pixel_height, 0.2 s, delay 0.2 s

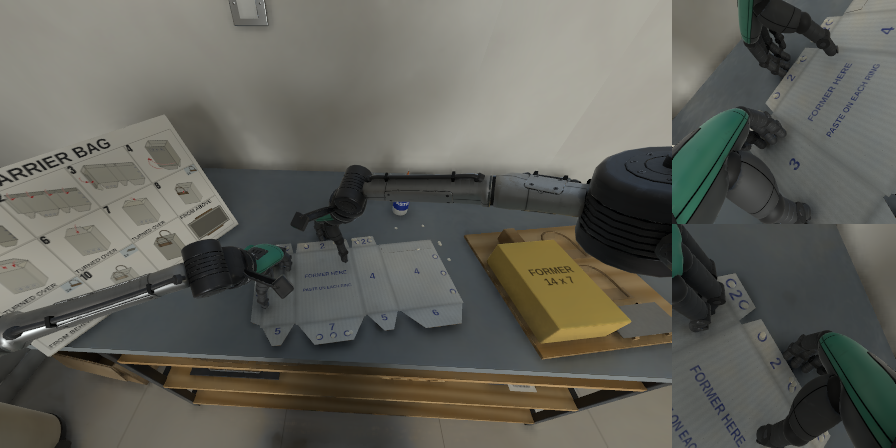R -7 470 399, 15 98 -13, -52 19 83, 82, tips 15 0 124, 20 98 124, 4 95 125, -13 95 122, -28 96 107. L -130 479 302, 0 100 2, -30 1 -95, 80, tips 14 1 124, 21 -94 125, 4 -94 125, -12 -95 121, -27 -96 107. Base. Head 0 34. Camera 493, 0 70 71, 100 0 0

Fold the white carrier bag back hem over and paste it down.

R333246028498500499498t500500500i502495501m500500500r500500500l500500500 L275285005501500500499t503498501i500500500m500498501r500500500l500500500 B500500500
